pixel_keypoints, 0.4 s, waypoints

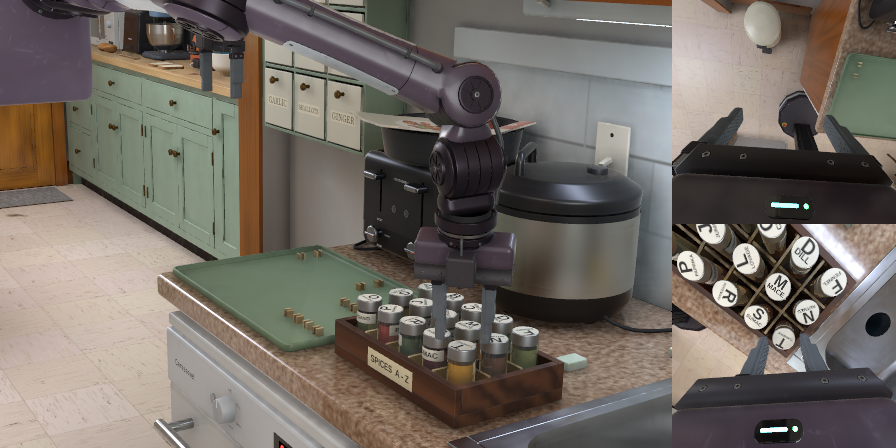R 151 125 1180, 3 92 40, 97 7 -23, 42. L -220 -259 1906, -2 97 25, 55 22 -80, 110. Base. Camera 527, 1 -97 -25

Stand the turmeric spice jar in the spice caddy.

R630463504599608491653614491 L384202500401303500370291500 B500500500
